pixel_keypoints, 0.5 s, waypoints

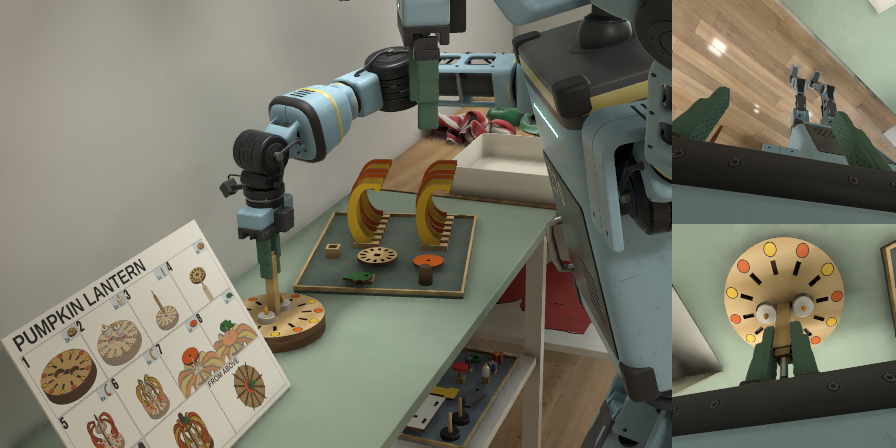R -112 77 1735, 5 93 36, 44 -34 83, 15. L 95 -132 1102, 4 93 36, 0 -36 93, 110. Base. Camera 812, -5 -93 -36

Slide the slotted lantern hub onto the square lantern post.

R429466499418584481450545518 L584154500581298500591343500 B500500500
